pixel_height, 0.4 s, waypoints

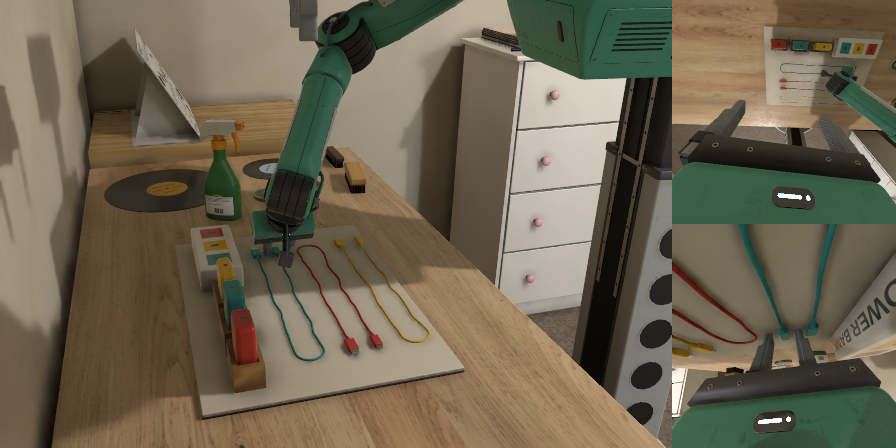R -114 566 1178, -18 77 62, -96 -1 -28, 31. L -40 103 841, 0 100 0, -14 0 99, 110. Base. Camera 591, 0 40 92, 100 0 0

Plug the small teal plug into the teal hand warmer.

R276246025501499499469 L302023489500500500500 B500501500
